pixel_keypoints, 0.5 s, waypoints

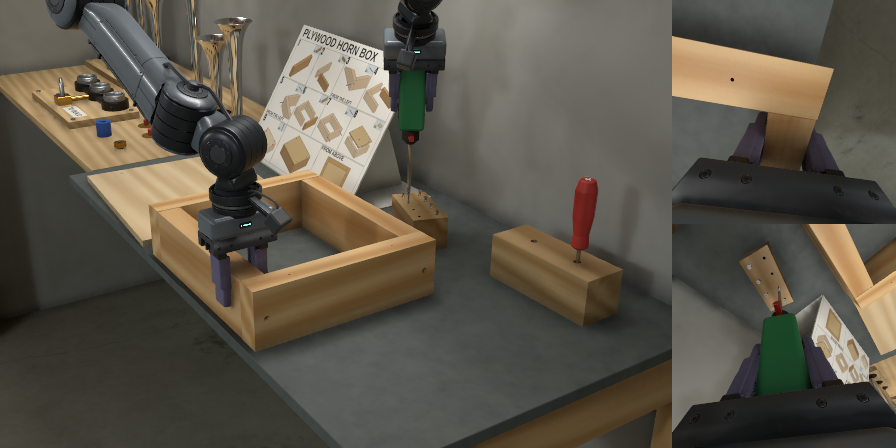R 124 -201 1421, 2 73 68, -100 -1 3, 46. L -131 92 1198, 0 92 39, -84 21 -49, 42. Base. Camera 612, 0 -92 -40

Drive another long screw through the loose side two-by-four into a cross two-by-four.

R579157482593259483558258483 L400478500387605502421590498
